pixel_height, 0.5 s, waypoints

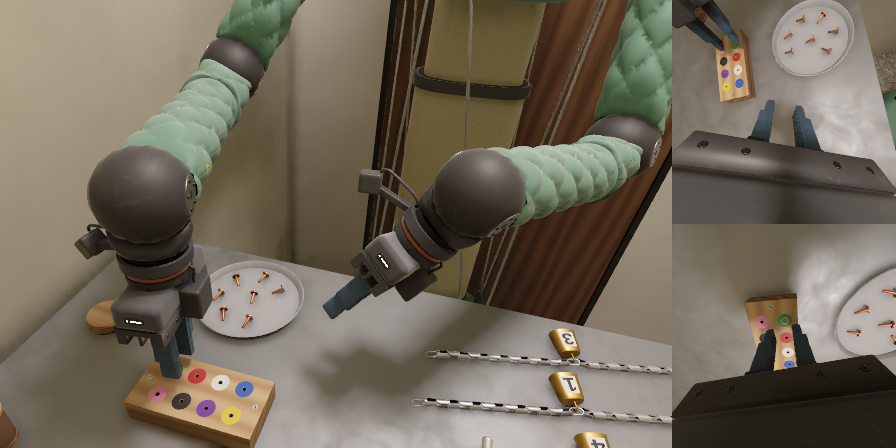R -159 419 323, 1 100 -6, 13 6 99, 24. L 29 382 381, -60 80 3, 54 37 76, 27. Camera 479, 3 57 82, 100 -5 0

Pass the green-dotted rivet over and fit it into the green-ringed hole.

R206333112471502493500 L342301097500500500500
